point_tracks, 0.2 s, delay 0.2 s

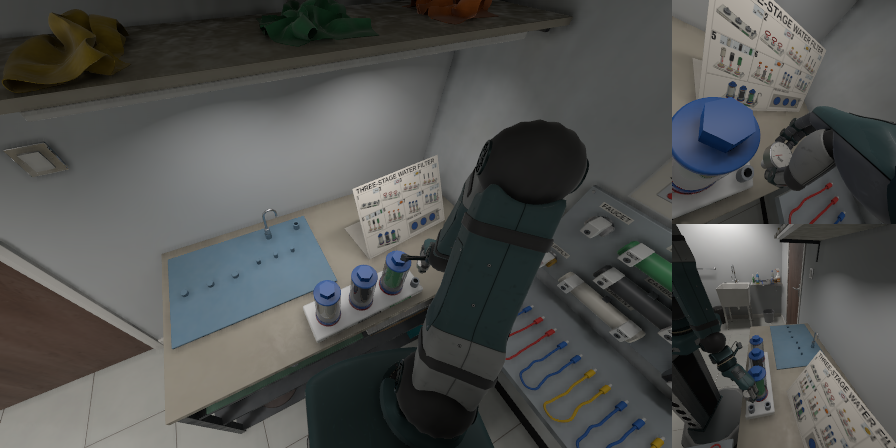R 285 129 850, 0 66 75, 36 -70 61, 35, tips 15 21 124, 24 71 125, 6 71 125. Base. Head -10 49. Camera 893, 0 -66 -75
0: (432.9, 240.1, 0.760)
1: (421.2, 269.3, 0.834)
2: (423.8, 255.9, 0.867)
3: (0.015, 0.021, 0.124)
4: (0.024, 0.071, 0.125)
5: (0.006, 0.071, 0.125)
base: (0.000, 0.000, 0.000)
head: (-0.175, 0.855)

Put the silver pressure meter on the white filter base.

0: (428.0, 250.8, 0.796)
1: (417.6, 276.0, 0.875)
2: (419.5, 266.4, 0.899)
3: (0.017, 0.039, 0.120)
4: (0.023, 0.062, 0.123)
5: (0.006, 0.062, 0.122)
